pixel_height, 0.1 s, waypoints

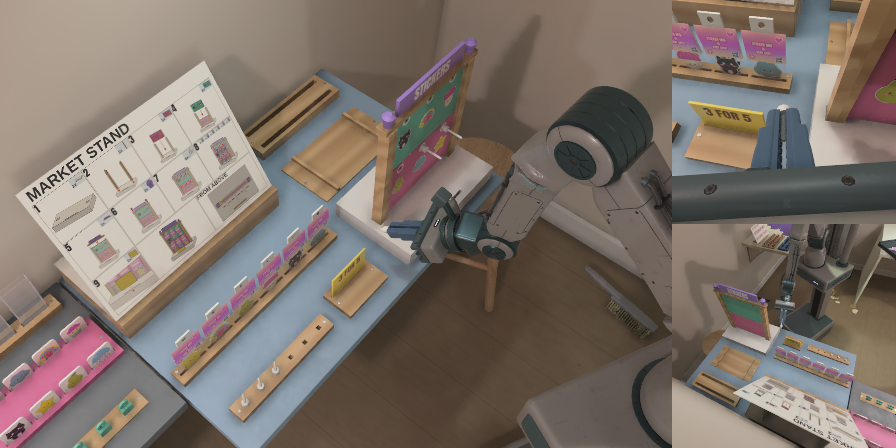R 119 1085 729, -73 55 40, 45 -6 89, 4. Base. Camera 1218, 0 83 57, 100 -1 0

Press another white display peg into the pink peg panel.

R409204148517513531496 B500500500
